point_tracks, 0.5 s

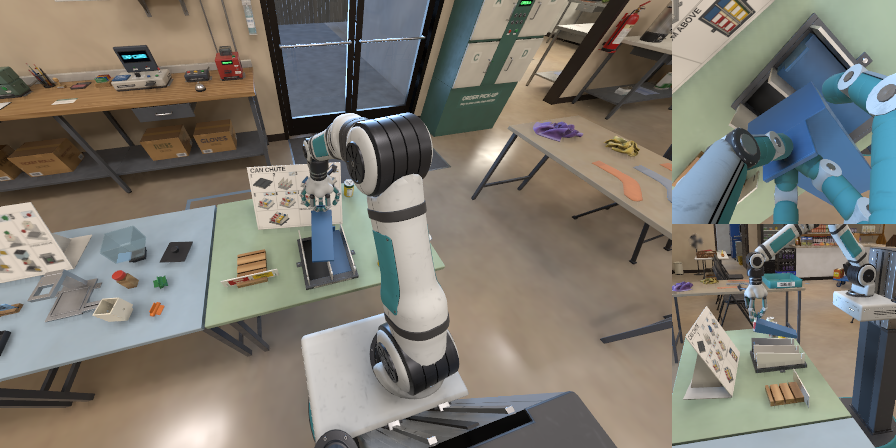R -59 -70 879, 0 63 78, 7 78 -63, 4, tips 0 -3 144, 53 -17 147, 6 12 144, -7 12 144, -53 -17 147. Base. Camera 879, 0 -63 -77
0: (318.2, 181.4, 0.786)
1: (320.0, 202.8, 0.887)
2: (320.1, 207.4, 0.871)
3: (0.000, -0.003, 0.144)
4: (0.053, -0.017, 0.147)
5: (0.006, 0.012, 0.144)
6: (-0.007, 0.012, 0.144)
7: (-0.053, -0.017, 0.147)
base: (0.000, 0.000, 0.000)

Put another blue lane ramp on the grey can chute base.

0: (303.0, 191.1, 0.796)
1: (305.7, 211.6, 0.895)
2: (306.6, 215.3, 0.883)
3: (0.000, 0.014, 0.132)
4: (0.053, -0.017, 0.146)
5: (-0.002, -0.002, 0.134)
6: (0.002, -0.002, 0.134)
